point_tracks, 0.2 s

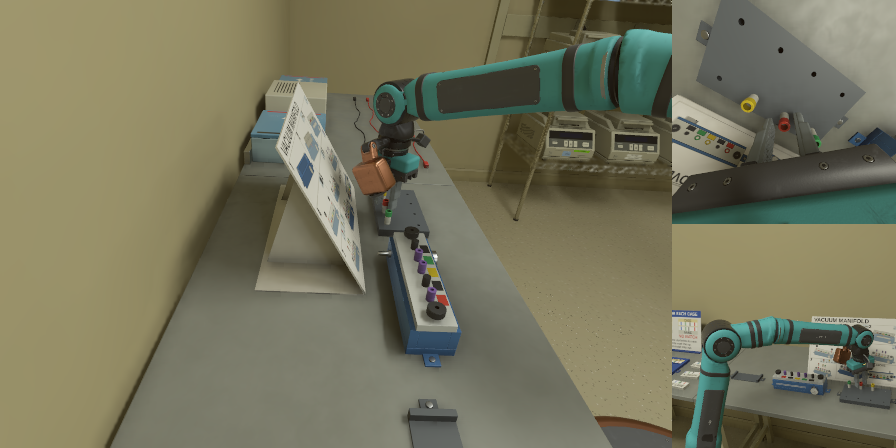R 113 -51 912, -6 85 52, 72 40 -57, 27. Base. Camera 468, 6 -85 -52
0: (391.8, 150.4, 0.850)
1: (376.6, 196.6, 0.925)
2: (393.1, 204.3, 0.898)
base: (0.000, 0.000, 0.000)

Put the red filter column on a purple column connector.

0: (391.6, 150.7, 0.850)
1: (381.0, 199.0, 0.918)
2: (388.1, 202.3, 0.906)
